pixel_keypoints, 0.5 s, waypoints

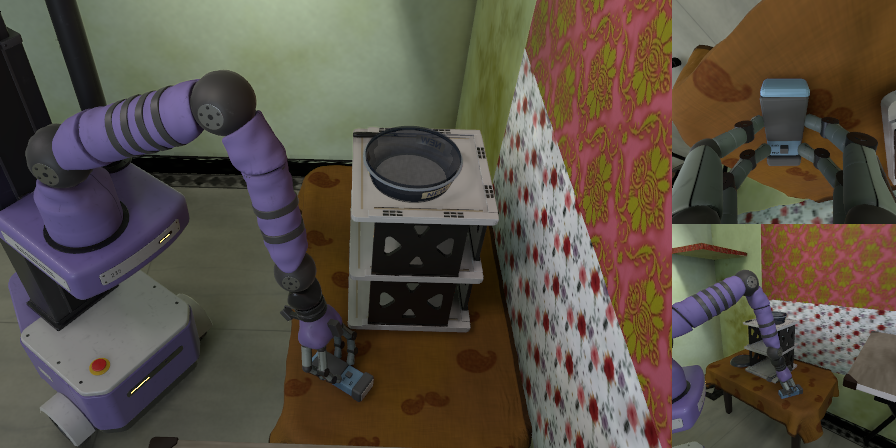R 1 283 1282, 29 80 53, 54 -60 59, 42, tips 18 -28 147, 18 30 147, -18 24 146, -18 -24 147. Camera 1146, 1 -71 -71

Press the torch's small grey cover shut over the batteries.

R478654493494726500503699495t500504499i500494499m500499500r500500500
